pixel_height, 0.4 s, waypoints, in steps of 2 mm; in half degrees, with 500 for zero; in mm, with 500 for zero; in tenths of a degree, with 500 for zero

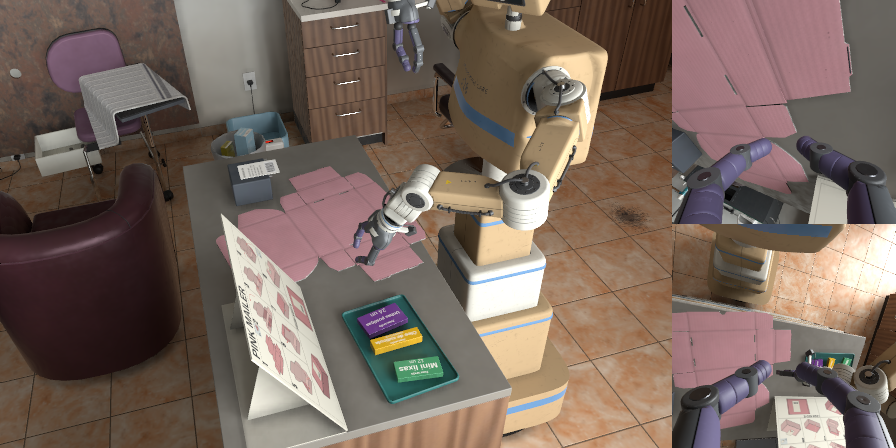R 140 587 1352, 16 96 -22, 41 -26 -87, 22, tips 0 -20 146, 0 19 146. L 3 974 1163, -46 83 33, 12 42 -90, 22, tips 0 20 146, 0 -19 146. Base. Camera 1924, -3 61 79, 100 5 0

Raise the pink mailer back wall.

R384086656447484489501t500500500i500500500 L358250475500500500501t500500500i500500500 B500500500
